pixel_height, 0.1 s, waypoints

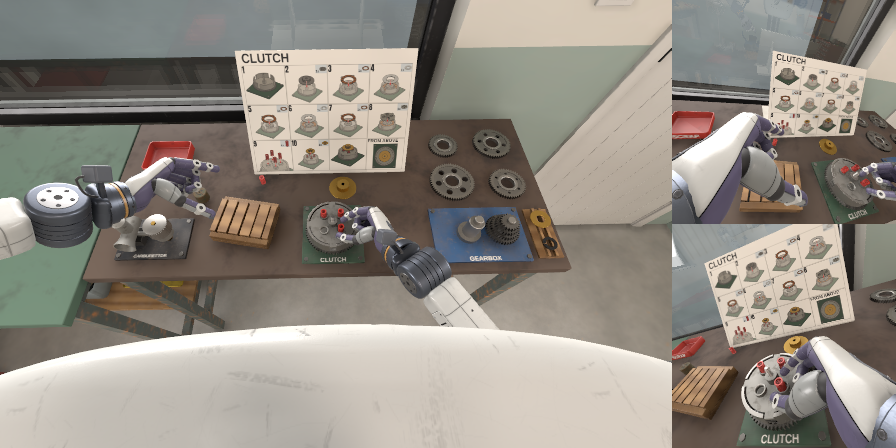R 17 615 322, -79 58 20, 24 0 97, 14, tips 15 26 124, 15 68 126, 6 43 74, -10 40 66, -21 39 59. L -244 490 337, 76 64 8, 11 0 -99, 59, tips 15 3 125, 18 -100 126, 6 -42 84, -10 -40 66, -22 -39 60. Base. Head -1 62. Camera 692, 0 88 47, 100 0 0

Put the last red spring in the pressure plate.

R342226077500500500499t500500500i500500500m500500500r500500500l500500500 L209189201500500500512t500508498i497494498m500498490r500500500l500500500 B500500500
